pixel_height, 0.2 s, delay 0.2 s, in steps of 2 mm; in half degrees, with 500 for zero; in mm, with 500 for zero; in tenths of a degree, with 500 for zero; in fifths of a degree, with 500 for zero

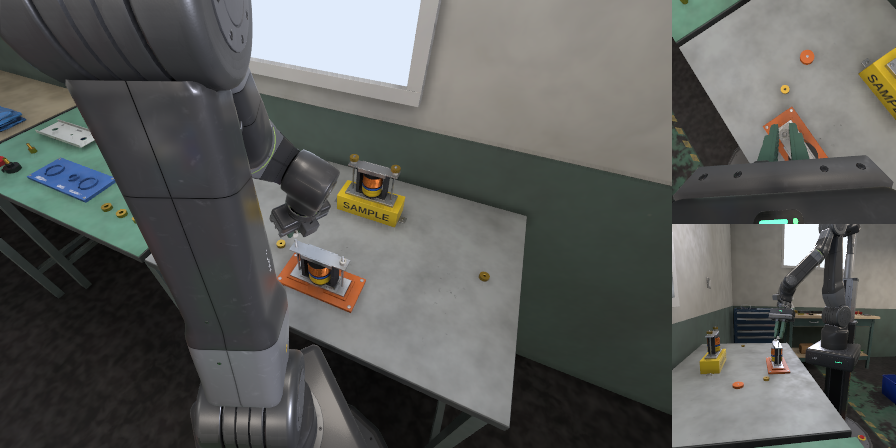R -95 540 490, -25 91 34, 82 1 58, 14. Base. Head -27 47. Camera 1508, 0 73 69, 100 0 0

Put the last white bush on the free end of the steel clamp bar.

R293230482500500500486 B500500500 E501500
